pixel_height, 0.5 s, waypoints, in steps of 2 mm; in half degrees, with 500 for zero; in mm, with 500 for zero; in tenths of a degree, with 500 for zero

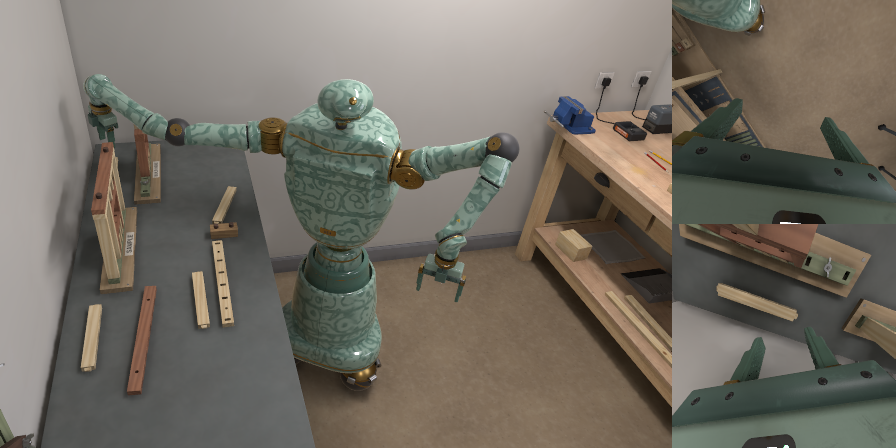R -735 982 1731, -6 99 9, 71 11 -70, 56. L 398 1174 1253, 0 100 0, 94 0 -35, 110. Base. Camera 2021, 4 60 80, 100 -7 0

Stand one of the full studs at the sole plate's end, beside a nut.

R107144509486564519500 L437291423 B500500500
